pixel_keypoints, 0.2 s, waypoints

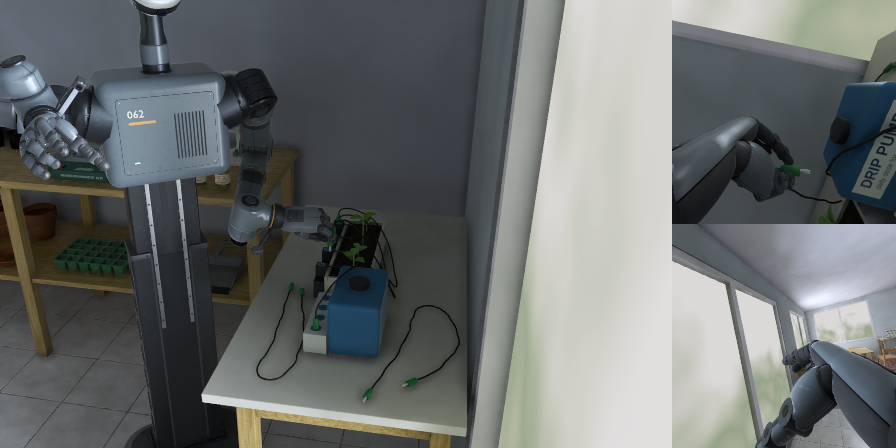R -410 -103 1049, 75 63 -20, -24 -2 -97, 96, tips 17 -13 122, 29 106 123, 6 107 125, -18 107 121. L -19 35 1665, 57 38 73, -82 23 52, 0, tips 16 -35 123, 24 -57 124, 6 -45 64, -14 -42 56. Base. Camera 997, 1 -90 -43

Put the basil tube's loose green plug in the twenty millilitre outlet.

R197337500 L448513510479538503485537501t505483494i499517493m500500501r500500501 B500500500
